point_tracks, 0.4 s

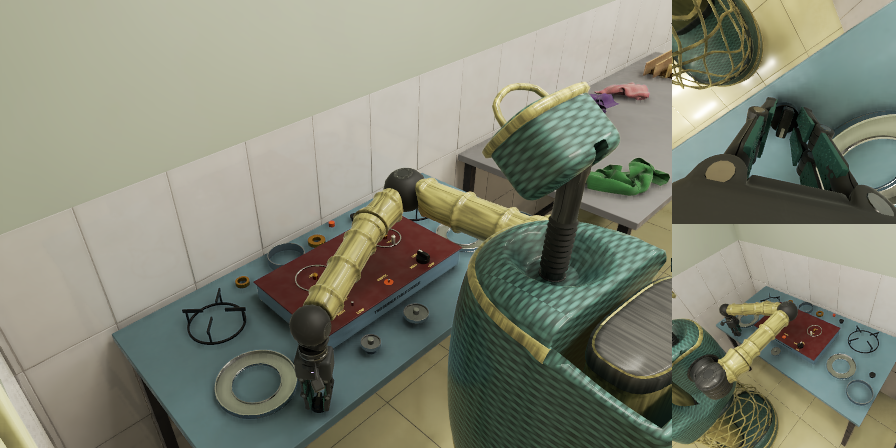R -41 404 1285, 6 83 56, -99 -4 16, 30. Base. Camera 1080, -6 -83 -56
0: (313.5, 360.5, 1.218)
1: (327.9, 396.7, 1.281)
2: (307.1, 394.9, 1.288)
base: (0.000, 0.000, 0.000)

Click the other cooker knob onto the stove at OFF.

0: (313.5, 360.1, 1.217)
1: (321.6, 395.8, 1.282)
2: (312.6, 395.0, 1.286)
